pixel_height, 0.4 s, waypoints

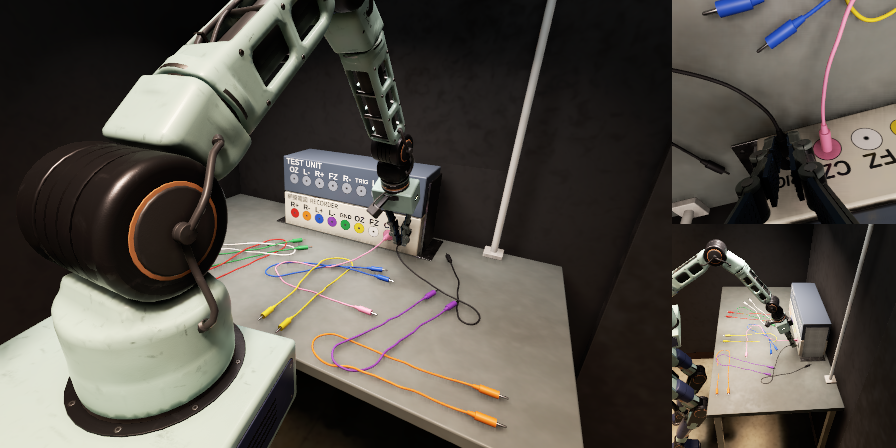R 180 377 817, 22 90 38, -87 1 49, 11. Base. Camera 444, 1 39 92, 100 -3 0

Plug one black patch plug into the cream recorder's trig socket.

R402232070503500498495 B500500500
